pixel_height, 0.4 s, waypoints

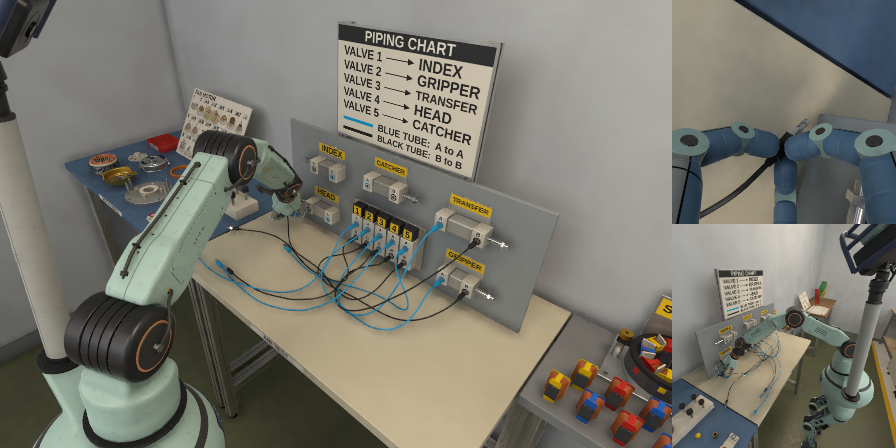R -163 752 1212, -9 80 59, 79 -31 54, 9, tips 0 -13 133, 8 5 131, -12 8 132. Base. Camera 799, 0 55 84, 100 0 0

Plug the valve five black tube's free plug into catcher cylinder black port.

R288211099501513499491t500504498i501499501m504495496 B500500500
